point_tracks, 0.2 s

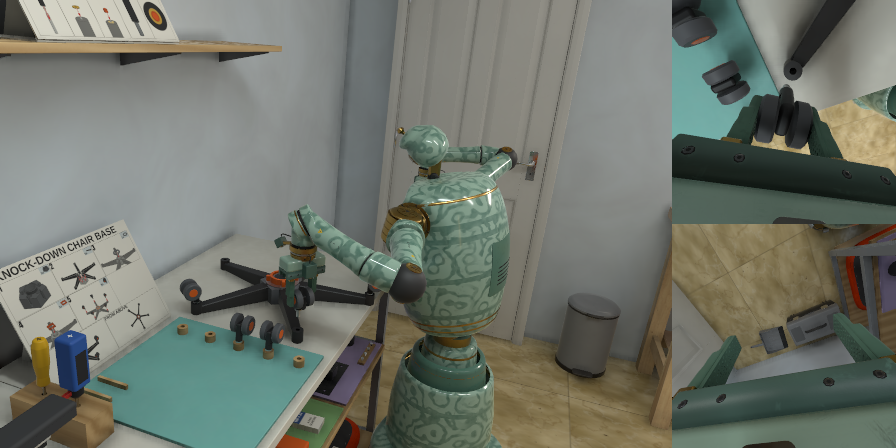R 353 -79 2250, -7 94 33, -53 25 -81, 110. L -91 194 1428, -7 94 32, 83 -13 55, 50. Base. Camera 791, 7 -94 -32
0: (425.6, 175.0, 2.210)
1: (428.2, 200.2, 2.302)
2: (415.4, 207.2, 2.197)
10: (301.9, 255.1, 1.389)
11: (311.2, 295.5, 1.447)
12: (287.8, 300.9, 1.409)
base: (0.000, 0.000, 0.000)

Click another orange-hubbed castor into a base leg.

0: (425.6, 175.0, 2.210)
1: (428.3, 200.2, 2.303)
2: (415.4, 207.2, 2.197)
10: (301.3, 258.1, 1.403)
11: (310.0, 299.7, 1.451)
12: (288.0, 302.0, 1.430)
